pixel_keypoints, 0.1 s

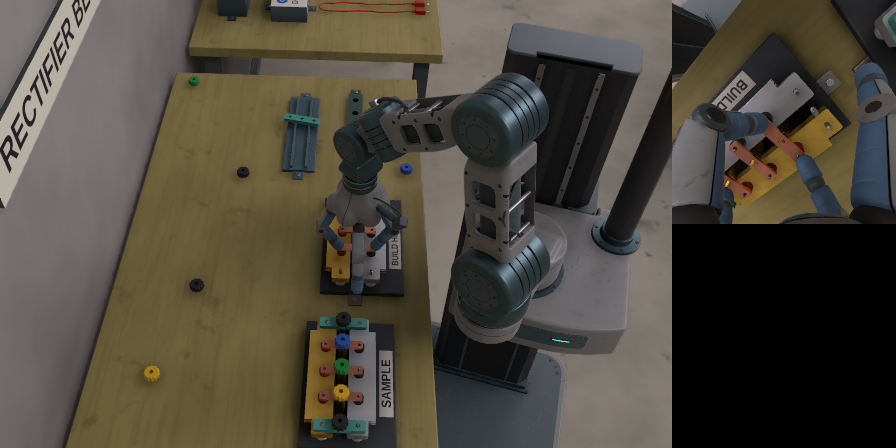R 38 35 1378, -1 66 75, -100 -1 -1, 49, tips 0 -35 156, 101 0 154, 0 32 156, -101 0 154. Base. Camera 1122, 1 -67 -75

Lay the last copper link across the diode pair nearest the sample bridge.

R522459499541525499497524499t500493501i518500488m500510501r485500490 B500500500
